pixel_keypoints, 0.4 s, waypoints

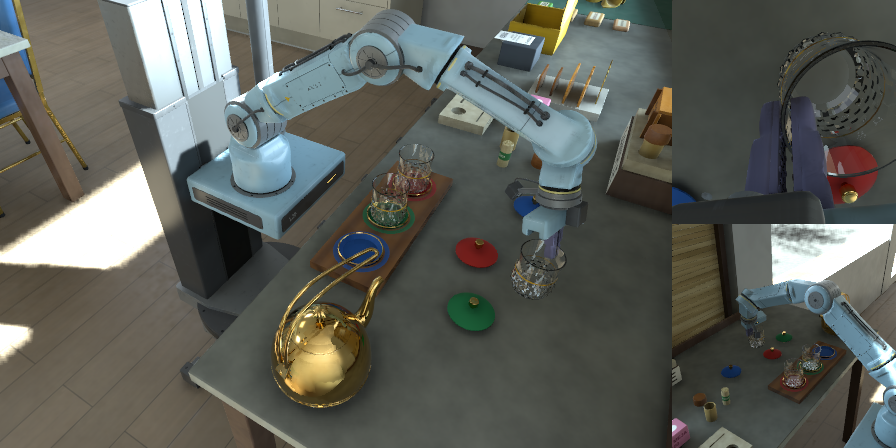R 380 43 817, 10 90 42, -74 35 -57, 4. Camera 660, 1 -73 -68

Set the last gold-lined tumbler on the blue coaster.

R700414483695510481690515486
